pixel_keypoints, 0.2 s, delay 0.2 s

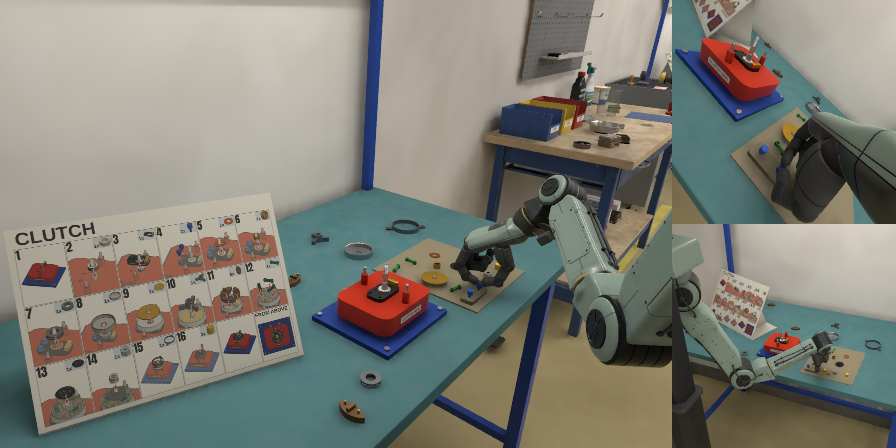R 316 134 1142, -6 91 40, -90 -22 38, 0, tips 22 41 129, 25 67 131, 8 52 82, -13 48 73. Base. Camera 587, 3 -92 -39

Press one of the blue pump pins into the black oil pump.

R651505494t501506498i501495498m500500495r500502496
